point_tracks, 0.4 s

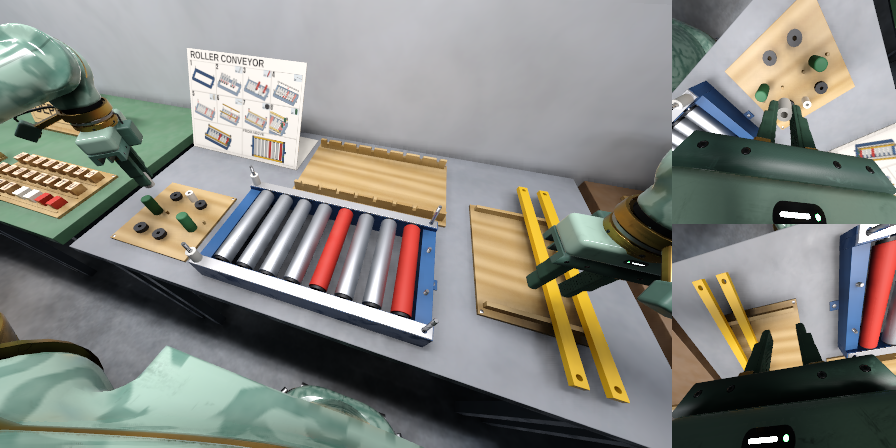R 321 89 332, 0 62 79, -95 -23 19, 33. L -420 -103 489, 0 62 79, -38 -73 57, 18. Base. Head 17 52. Camera 470, 0 -62 -78
0: (637.1, 236.9, 0.238)
1: (572.2, 288.0, 0.327)
2: (531.3, 277.8, 0.337)
10: (96.8, 122.5, 0.395)
11: (143.5, 170.6, 0.500)
12: (141.6, 181.2, 0.479)
base: (0.000, 0.000, 0.000)
head: (0.302, 0.902)

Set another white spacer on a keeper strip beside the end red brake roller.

0: (637.5, 237.0, 0.237)
1: (572.4, 288.1, 0.327)
2: (531.5, 277.9, 0.337)
10: (123.6, 126.1, 0.356)
11: (167.8, 180.4, 0.456)
12: (167.3, 186.6, 0.444)
head: (0.300, 0.902)
